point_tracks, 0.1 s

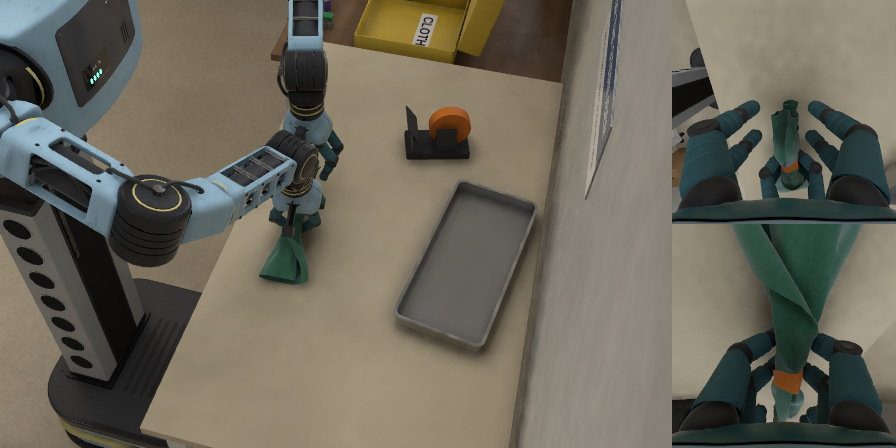R -63 -10 1457, 4 43 90, -99 -11 9, 0, tips 19 -1 131, 19 16 130, -19 12 132, -19 -5 131. L -49 -112 1485, 0 63 77, 96 22 -18, 49, tips 19 33 131, 19 -33 131, -19 -34 131, -19 33 131. Base. Camera 1145, 0 -64 -77
0: (295.0, 186.3, 1.349)
1: (305.8, 218.1, 1.456)
2: (294.7, 216.9, 1.458)
3: (0.019, -0.001, 0.131)
4: (0.019, 0.016, 0.130)
5: (-0.019, 0.012, 0.132)
6: (-0.019, -0.005, 0.131)
10: (306.5, 114.7, 1.392)
11: (326.2, 166.5, 1.479)
12: (290.6, 158.8, 1.491)
13: (0.019, 0.033, 0.131)
14: (0.019, -0.033, 0.131)
15: (-0.019, -0.034, 0.131)
16: (-0.019, 0.033, 0.131)
base: (0.000, 0.000, 0.000)

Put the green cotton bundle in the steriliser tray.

0: (295.0, 185.2, 1.347)
1: (305.7, 217.2, 1.455)
2: (294.9, 216.0, 1.456)
3: (0.018, 0.011, 0.124)
4: (0.019, -0.002, 0.123)
5: (-0.019, -0.010, 0.121)
6: (-0.019, 0.014, 0.120)
10: (307.2, 112.1, 1.395)
11: (326.9, 164.0, 1.481)
12: (291.3, 156.3, 1.494)
16: (-0.019, 0.034, 0.131)
